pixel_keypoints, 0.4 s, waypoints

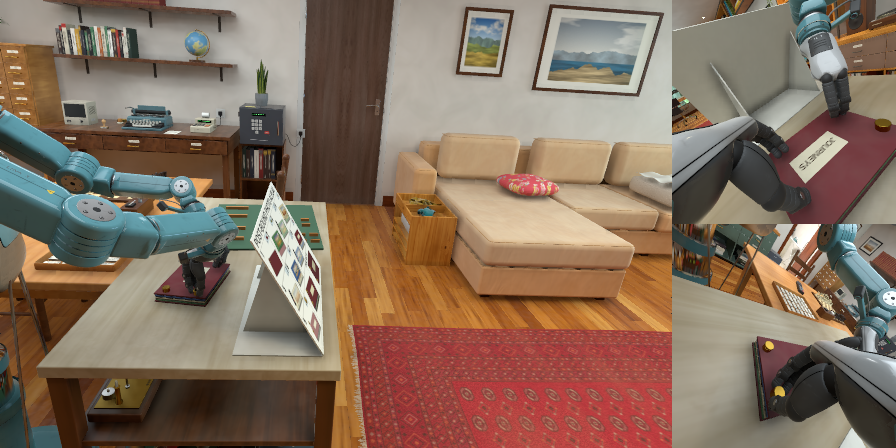R -348 162 1054, -5 94 34, -67 -29 69, 10, tips 14 33 124, 24 58 126, 6 59 126. L -371 105 1196, -10 99 2, -95 -10 28, 59, tips 18 -10 124, 21 -83 125, 5 -85 125. Base. Camera 1388, 6 -93 -36

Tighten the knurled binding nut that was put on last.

R359529499359598501362593499t503516494i498491497m500490496 L373494502356554502380559503t497500500i500500500m499501500 B500500500
